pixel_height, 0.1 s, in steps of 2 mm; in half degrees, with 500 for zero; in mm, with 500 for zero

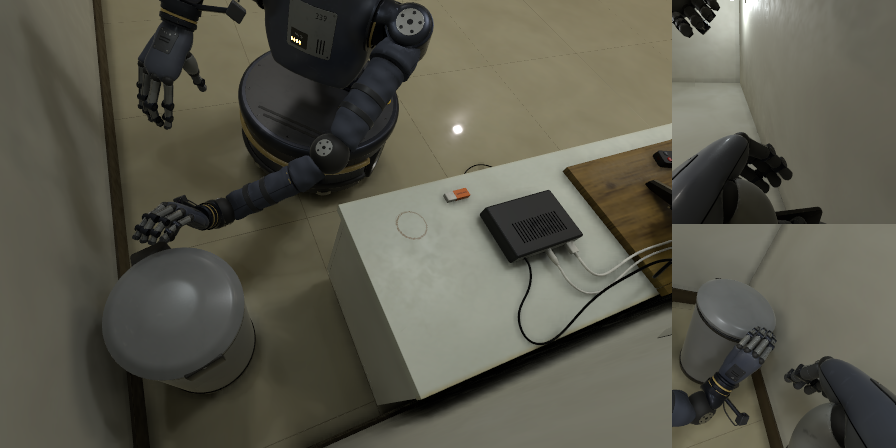R -231 516 542, 0 100 0, -42 0 -91, 96, tips 15 -12 123, 21 106 124, 4 106 125, -13 107 122, -28 104 102. L -290 669 310, -42 -11 -90, 7 99 -15, 39, tips 15 -19 125, 21 -73 126, 4 -74 125, -13 -74 122, -28 -76 109. Camera 1050, 11 86 49, 99 -13 0

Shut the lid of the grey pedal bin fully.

R183102267 L147244187499501499498t500498499i500500500m500500500r500499499l500501500
